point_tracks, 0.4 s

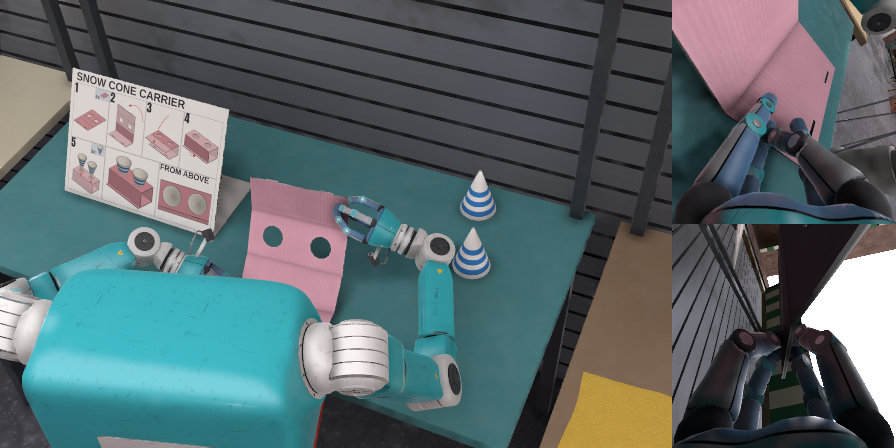R 9 -32 1887, -89 -44 7, -3 -8 -100, 0, tips 0 -6 122, 8 0 123, 0 7 122, -8 0 123. L -214 149 1957, 88 47 6, 34 -53 -78, 0, tips 0 -18 113, 18 0 131, 0 -20 130, -18 0 131. Base. Camera 1536, -7 -69 -72
0: (392.3, 233.5, 1.879)
1: (339.3, 207.7, 1.897)
2: (339.0, 206.8, 1.877)
3: (0.000, -0.006, 0.122)
4: (0.008, 0.000, 0.123)
5: (0.000, 0.007, 0.122)
6: (-0.008, 0.000, 0.123)
10: (182.3, 266.9, 1.950)
11: (234.3, 291.3, 1.949)
12: (231.9, 295.8, 1.965)
13: (0.000, -0.018, 0.113)
14: (0.018, 0.000, 0.131)
15: (0.000, -0.020, 0.130)
16: (-0.018, 0.000, 0.131)
base: (0.000, 0.000, 0.000)

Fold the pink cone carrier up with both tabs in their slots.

0: (387.5, 241.2, 1.848)
1: (330.7, 220.2, 1.853)
2: (329.5, 224.7, 1.836)
3: (0.000, 0.014, 0.106)
4: (-0.025, 0.000, 0.094)
5: (0.000, -0.025, 0.096)
6: (0.023, 0.000, 0.094)
10: (182.4, 267.8, 1.951)
11: (234.3, 292.5, 1.951)
12: (231.8, 297.0, 1.966)
13: (0.000, -0.022, 0.109)
14: (0.019, 0.000, 0.131)
15: (0.000, -0.018, 0.131)
